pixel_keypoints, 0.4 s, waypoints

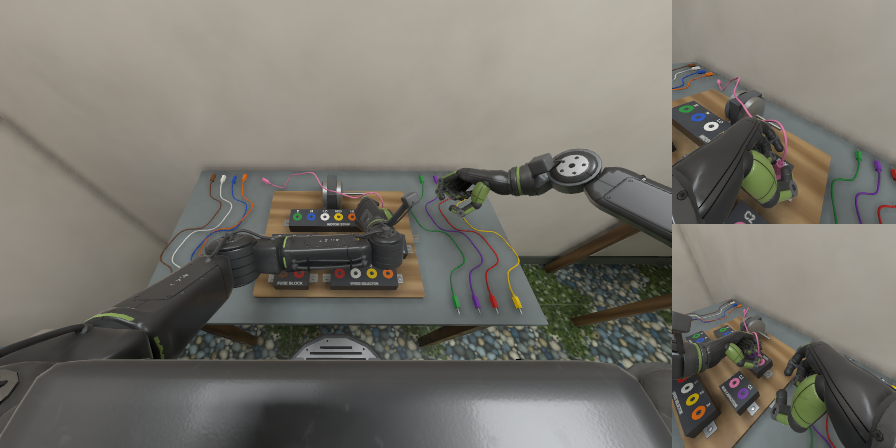R 259 -43 549, -54 66 53, -41 -75 52, 11, tips 17 28 106, 18 65 107, 6 43 74, -10 40 66, -21 39 59. L 133 -43 640, 54 -10 84, 71 58 -39, 12, tips 17 -27 106, 17 -66 108, 7 -43 74, -10 -40 66, -21 -39 59. Base. Head 0 56. Camera 583, 0 -56 -83

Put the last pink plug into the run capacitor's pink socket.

R650413500611481496601464503t500500500i500500500m500500500r500500500l501500500 L519452398544464418536456415t500499500i500500500m500500500r500500500l500500500 B500500500 E500499
